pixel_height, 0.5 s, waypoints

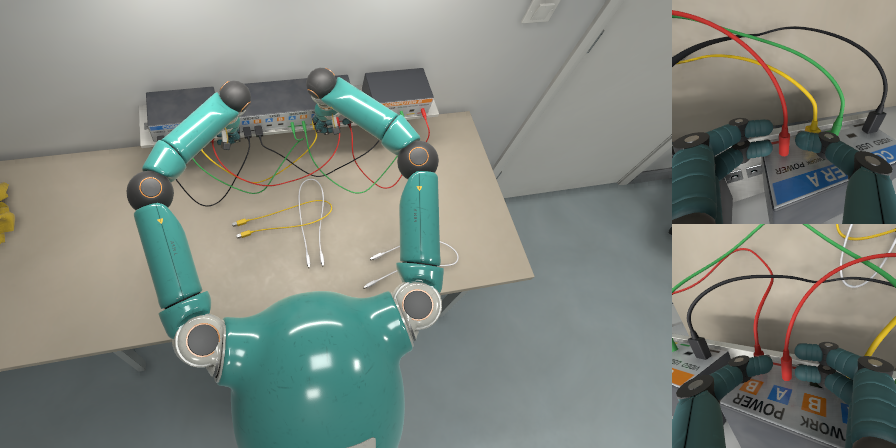R 123 1155 893, 28 94 21, -92 32 -20, 21, tips 0 -20 129, 12 18 131, -12 18 130. L -224 1157 822, -35 93 13, -93 -32 -19, 21, tips 0 20 130, 12 -19 130, -12 -19 130. Base. Camera 1347, 9 89 45, 100 -10 0

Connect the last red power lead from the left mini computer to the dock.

R340139203500499499502t500500500i500500500m500503502 L214152205500500500501t500500500i500500500m500499501 B500500500
